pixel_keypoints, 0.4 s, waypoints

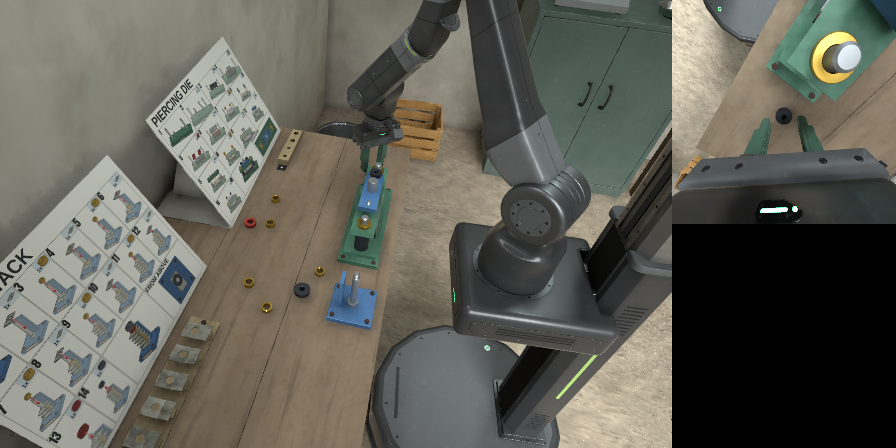R 95 -158 1207, -6 71 70, -87 31 -39, 38. Base. Camera 775, 6 -71 -70

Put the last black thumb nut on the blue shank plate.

R539364517543417516524426516 B500500500
